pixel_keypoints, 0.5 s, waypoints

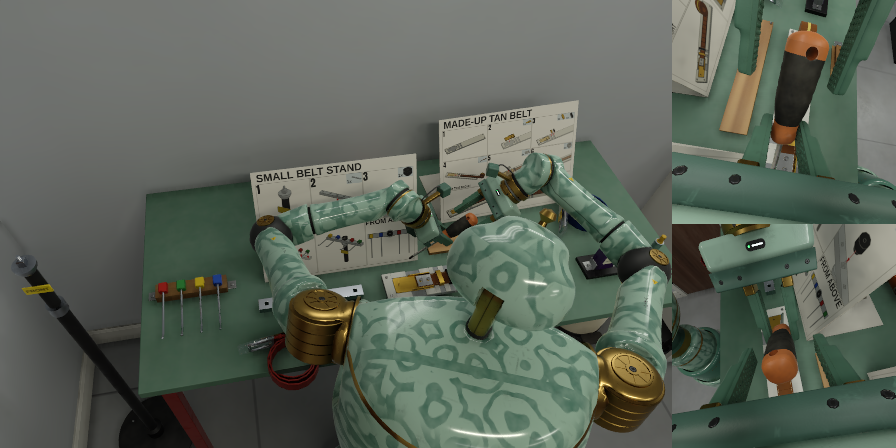R 312 -8 1259, -71 53 46, -18 -78 60, 65. L 269 29 1286, 63 38 67, 17 78 -61, 26. Base. Camera 1188, 3 -62 -79

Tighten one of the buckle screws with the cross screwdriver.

R660463510624523510612483510 L582487499609521506606511493
